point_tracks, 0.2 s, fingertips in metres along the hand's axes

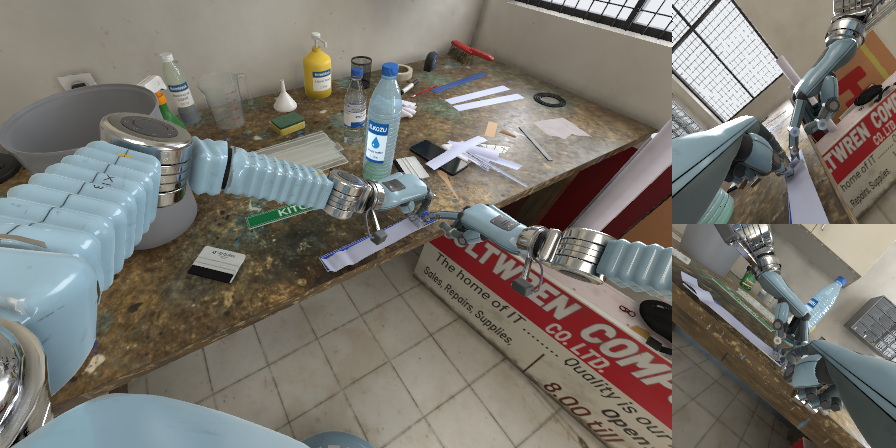R 265 36 662, -9 54 84, -53 -74 42, 0, tips 35 119 86, 31 167 127, 6 62 69, -9 58 63, -21 58 57. L 186 -23 684, 19 56 81, -84 52 -17, 0, tips 18 -83 125, 17 -98 127, 7 -73 70, -10 -65 58, -22 -62 51. Head 17 49. Camera 1435, 0 -66 -75
0: (478.3, 208.2, 0.562)
1: (455.0, 242.4, 0.658)
2: (448.9, 235.7, 0.666)
3 thumb: (0.035, 0.119, 0.086)
4 index: (0.031, 0.167, 0.127)
5 middle: (0.006, 0.062, 0.069)
6 ring: (-0.009, 0.058, 0.063)
7 little: (-0.021, 0.058, 0.057)
10: (416.2, 178.3, 0.587)
11: (411.0, 215.6, 0.682)
12: (417.8, 211.2, 0.685)
13 thumb: (0.018, -0.083, 0.125)
14 index: (0.017, -0.098, 0.127)
15 middle: (0.007, -0.073, 0.070)
16 ring: (-0.010, -0.065, 0.058)
17 little: (-0.022, -0.062, 0.051)
head: (0.301, 0.849)

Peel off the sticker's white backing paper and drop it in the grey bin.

0: (478.0, 208.5, 0.563)
1: (455.2, 242.9, 0.659)
2: (449.0, 236.3, 0.667)
4 index: (0.031, 0.164, 0.128)
10: (414.8, 178.1, 0.584)
11: (409.8, 215.6, 0.679)
12: (416.6, 211.2, 0.682)
13 thumb: (0.017, -0.093, 0.121)
14 index: (0.019, -0.087, 0.124)
15 middle: (0.008, -0.072, 0.069)
17 little: (-0.021, -0.062, 0.052)
